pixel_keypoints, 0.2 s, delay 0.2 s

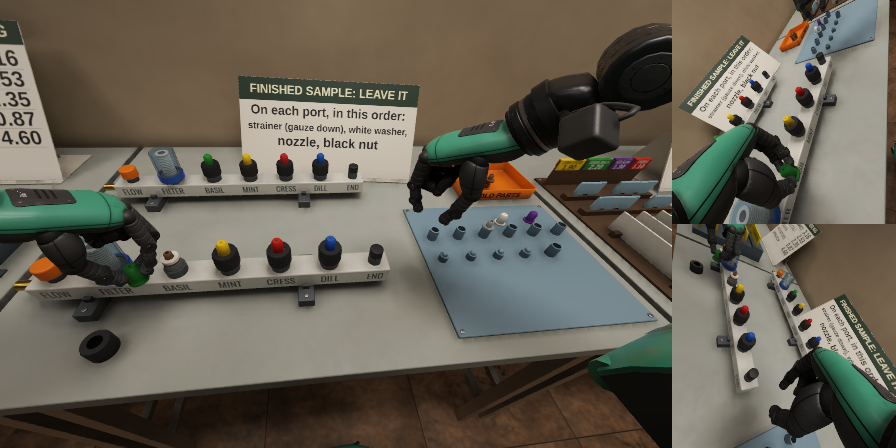R 137 -20 371, -5 72 69, -80 -44 40, 13, tips 15 27 124, 15 66 126, 7 43 74, -10 40 66, -22 39 59. L -259 58 328, -3 72 69, -63 53 -57, 10, tips 15 -34 124, 23 -60 125, 6 -59 125, -10 -40 58, -21 -40 53. Base. Head -19 36. Camera 407, 5 -72 -69

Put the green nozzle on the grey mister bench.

R627355501607486498583470503t500500500i500500500m500500500r500500500l500500500 L244556581295648570311631550t501487496i499507498m500507498r499499498l500499499 B500500500
